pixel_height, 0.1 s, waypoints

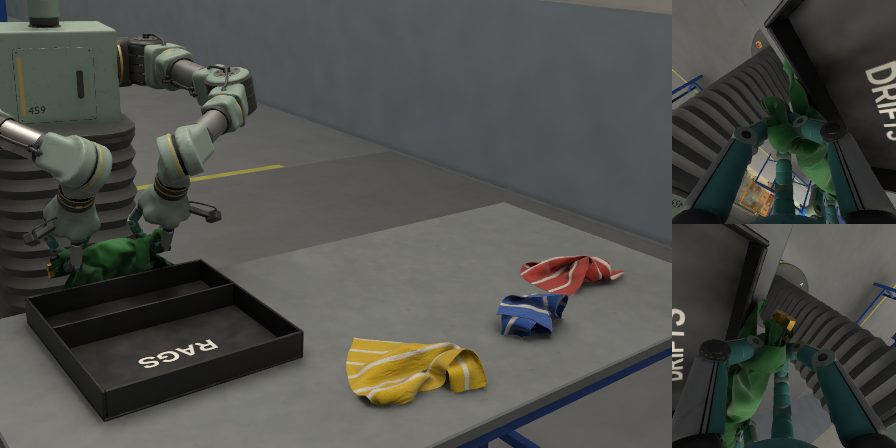R -465 556 1316, -31 85 43, -43 -53 73, 10, tips 0 -22 145, 0 2 144, -14 4 144. L -325 556 1399, -32 85 43, 43 53 -73, 3, tips 0 11 147, 1 -4 146, -12 -7 142. Base. Camera 655, 1 34 94, 100 -4 0

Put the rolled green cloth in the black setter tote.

R068257101499500500502t500520490i476484477m527489481 L157243099500500501519t500474482i472520472m520512486 B500500500
